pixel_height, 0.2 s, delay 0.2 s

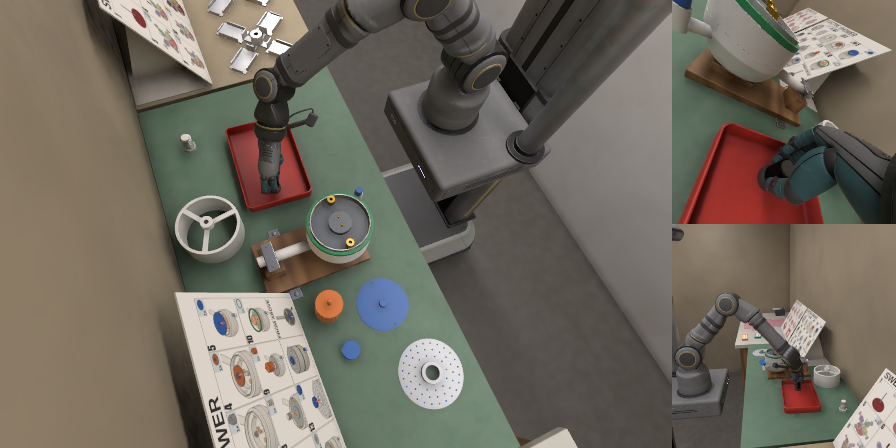R -96 772 415, 0 100 0, -22 0 -98, 16, tips 13 25 104, 21 52 106, 5 54 105. Base. Camera 804, 5 92 38, 100 -5 0

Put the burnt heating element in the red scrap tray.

R273181032500500500509t500494500i500507500m500506500 B500500500
